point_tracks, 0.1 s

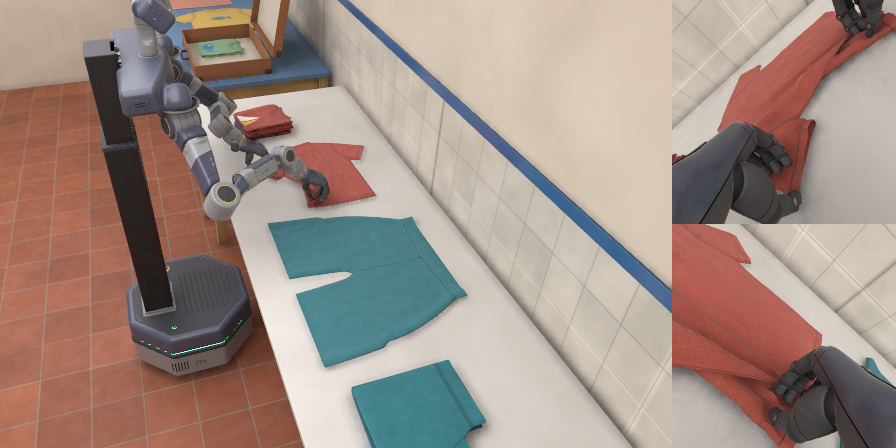R -74 -98 2085, 1 78 63, 92 -25 30, 12, tips 16 33 124, 21 61 125, 4 60 125, -12 55 122, -28 57 110. L -292 -204 2217, 3 78 62, -95 22 -23, 28, tips 15 -25 124, 21 -68 126, 4 -68 125, -13 -69 122, -28 -71 110. Base. Camera 1226, 1 -79 -62
0: (313.3, 167.5, 2.010)
1: (310.1, 196.6, 2.080)
2: (318.5, 194.5, 2.090)
3: (0.016, 0.033, 0.124)
4: (0.021, 0.061, 0.125)
5: (0.004, 0.060, 0.125)
6: (-0.012, 0.055, 0.122)
7: (-0.028, 0.057, 0.110)
10: (254.5, 142.2, 2.142)
11: (252.0, 170.8, 2.212)
12: (264.4, 168.2, 2.223)
13: (0.015, -0.025, 0.124)
14: (0.021, -0.068, 0.126)
15: (0.004, -0.068, 0.125)
16: (-0.013, -0.069, 0.122)
17: (-0.028, -0.071, 0.110)
base: (0.000, 0.000, 0.000)

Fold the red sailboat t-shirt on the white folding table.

0: (313.5, 168.0, 2.010)
1: (310.2, 197.2, 2.081)
2: (318.8, 195.0, 2.091)
3: (0.015, 0.033, 0.124)
4: (0.021, 0.062, 0.125)
5: (0.004, 0.061, 0.125)
6: (-0.013, 0.056, 0.122)
10: (255.0, 142.8, 2.144)
11: (253.7, 171.1, 2.214)
12: (263.5, 169.0, 2.223)
13: (0.016, -0.034, 0.122)
14: (0.021, -0.063, 0.124)
15: (0.004, -0.067, 0.124)
16: (-0.013, -0.062, 0.122)
17: (-0.028, -0.065, 0.110)
